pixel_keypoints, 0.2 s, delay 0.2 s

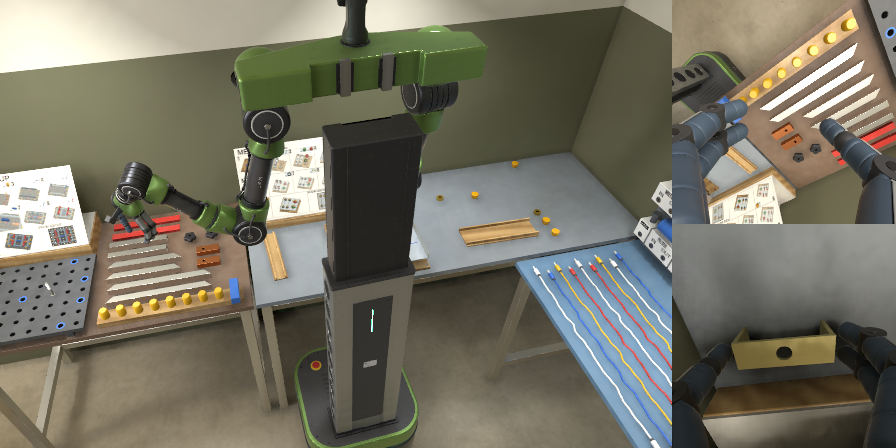R 92 -135 2184, 2 73 68, 18 67 -73, 94, tips 0 -56 146, 12 55 146, -12 55 146. L -590 26 1521, 2 74 68, -88 -30 35, 64, tips 0 41 145, 12 -40 146, -12 -40 146. Base. Camera 1423, -2 -73 -68

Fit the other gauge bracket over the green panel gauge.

R520419500518442498523463503t500505500i500495500m500496500 L292466500293504501315519499t500500500i500500500m500500500 B500500500
